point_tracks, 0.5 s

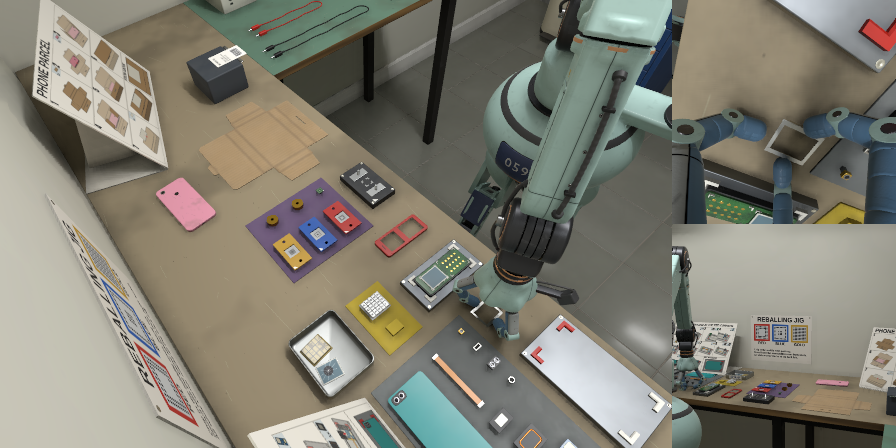R 276 153 760, 7 58 81, -78 54 -31, 39, tips 0 -26 132, 25 13 132, -26 13 132. Base. Camera 1548, -6 -58 -81
0: (507.0, 277.0, 0.663)
1: (500.5, 299.1, 0.770)
2: (478.3, 318.9, 0.751)
3: (0.000, -0.026, 0.132)
4: (0.025, 0.013, 0.132)
5: (-0.026, 0.013, 0.132)
base: (0.000, 0.000, 0.000)

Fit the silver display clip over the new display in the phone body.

0: (480.1, 244.1, 0.649)
1: (476.7, 271.6, 0.756)
2: (454.6, 290.5, 0.738)
3: (0.000, -0.027, 0.133)
4: (0.023, 0.014, 0.132)
5: (-0.022, 0.013, 0.133)
